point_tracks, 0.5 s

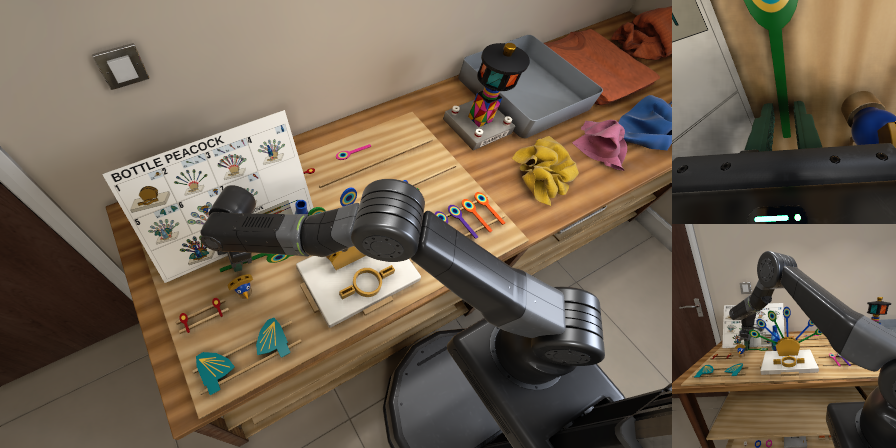R -253 97 1022, -17 58 79, 41 78 -48, 21. Base. Camera 944, 2 -53 -85
0: (233.9, 234.5, 0.927)
1: (232.8, 254.6, 1.032)
2: (237.4, 267.8, 1.012)
base: (0.000, 0.000, 0.000)

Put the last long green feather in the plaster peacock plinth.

0: (233.9, 234.3, 0.927)
1: (233.9, 257.7, 1.027)
2: (236.2, 264.2, 1.018)
